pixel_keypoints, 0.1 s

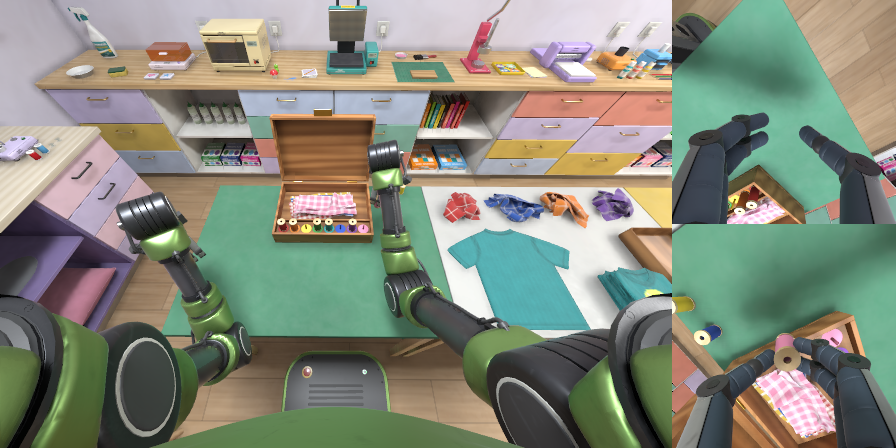R 148 -91 801, 1 59 81, -37 75 -54, 17, tips 0 -17 144, 12 18 146, -12 16 146. L -403 72 644, 0 57 82, -74 -55 38, 33, tips 0 26 145, 12 -25 146, -12 -24 146. Base. Head 0 55. Camera 1533, 0 -57 -82

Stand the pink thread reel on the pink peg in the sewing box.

R540432473535468471535475480t500510496i500489496m500492497 L330501500350528503362547498t500500500i500500500m500500500 B500500500 E500500
